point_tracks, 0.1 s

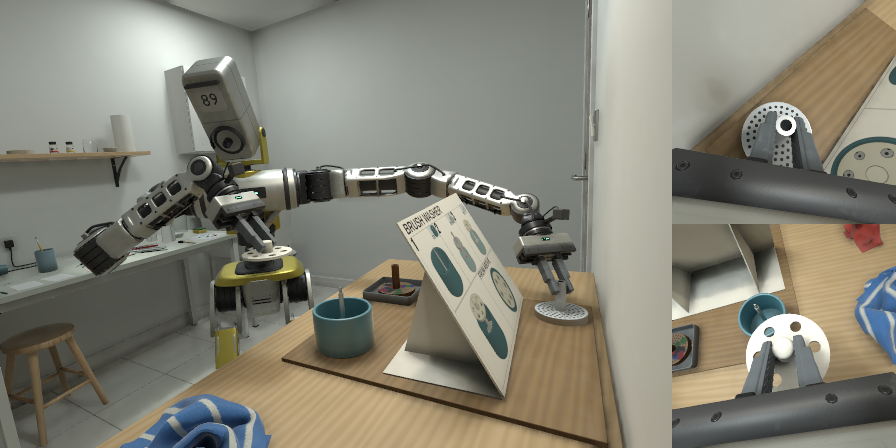R -143 39 750, 65 71 -25, -52 18 -83, 23. L 476 135 792, 8 82 -56, -100 9 -1, 18. Base. Camera 375, -9 -98 -16
0: (228.9, 200.3, 0.780)
1: (270.9, 239.9, 0.767)
2: (256.4, 244.7, 0.732)
10: (538.1, 238.6, 0.859)
11: (551.0, 287.5, 0.792)
12: (568.8, 285.9, 0.792)
base: (0.000, 0.000, 0.000)

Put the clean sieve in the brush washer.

0: (228.9, 200.2, 0.780)
1: (267.2, 241.1, 0.758)
2: (260.4, 243.3, 0.741)
10: (538.2, 236.2, 0.859)
11: (555.1, 284.5, 0.791)
12: (564.6, 283.7, 0.791)
